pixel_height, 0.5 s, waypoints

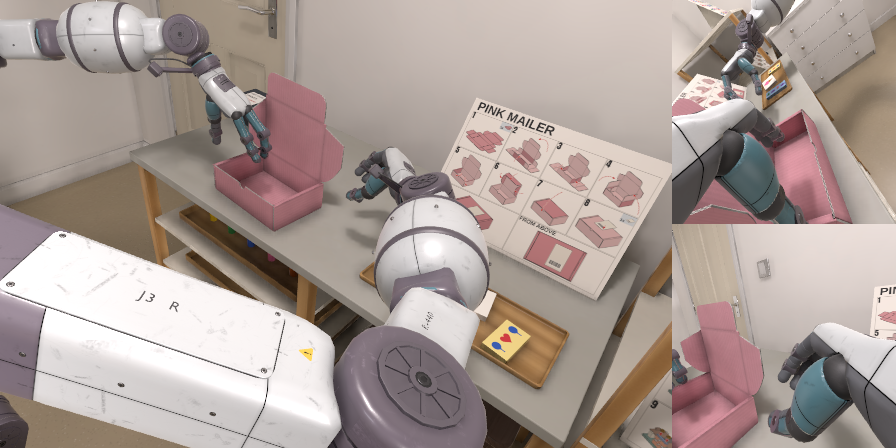R 93 503 813, -55 68 48, 36 -32 88, 41, tips 21 27 153, 30 89 154, 6 89 155. L -186 507 944, 12 99 6, -82 7 57, 116, tips 21 11 153, 30 -125 155, 6 -127 155. Base. Camera 641, 5 60 80, 100 -9 0

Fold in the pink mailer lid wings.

R370173128484511538499t500500500i500499500m500500500 L261175061506499505501t500500500i500498500m500500500 B500500500
